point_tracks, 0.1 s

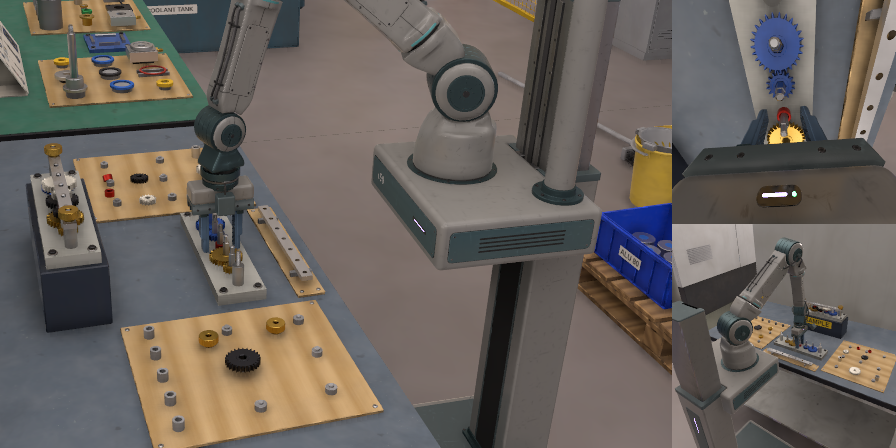R -209 34 1753, -5 89 46, 94 -11 32, 46. Base. Camera 870, 5 -89 -46
0: (219.4, 182.0, 1.698)
1: (201.9, 244.0, 1.743)
2: (237.5, 239.6, 1.764)
base: (0.000, 0.000, 0.000)

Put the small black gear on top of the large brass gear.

0: (218.8, 169.6, 1.687)
1: (201.1, 232.4, 1.731)
2: (236.9, 228.1, 1.753)
